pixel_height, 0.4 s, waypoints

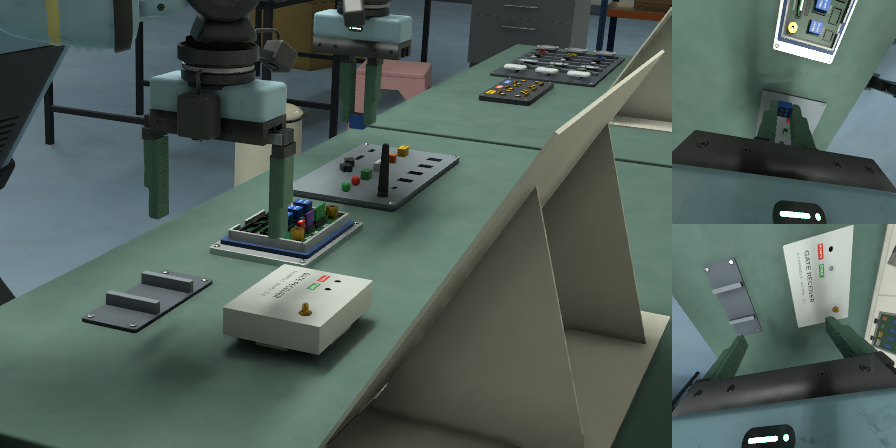R -92 298 959, 1 100 0, 92 -1 -38, 109. L 42 285 1361, 1 100 0, -92 1 38, 18. Base. Camera 412, 1 30 95, 100 -5 0

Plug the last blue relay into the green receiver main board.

R216213114 L288161097499500501482 B500500500
